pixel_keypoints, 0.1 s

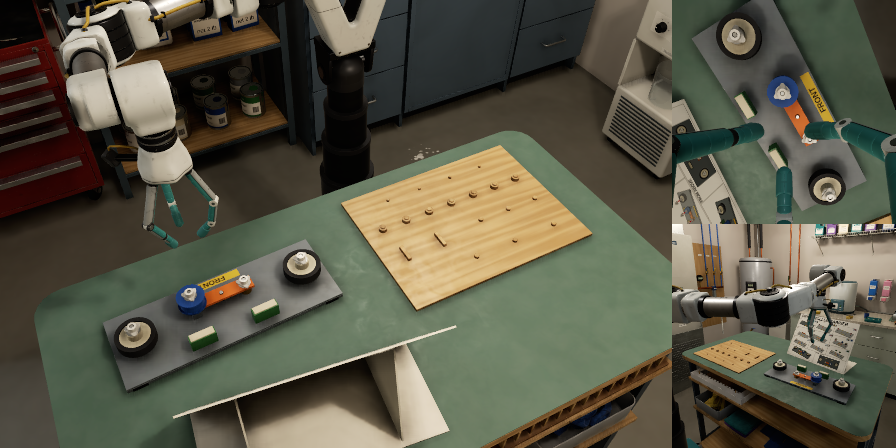R -264 13 1118, 2 69 73, 51 -63 58, 42, tips 0 -27 200, 24 14 200, -24 14 199. Base. Camera 1066, -2 -68 -73

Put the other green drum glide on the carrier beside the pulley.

done
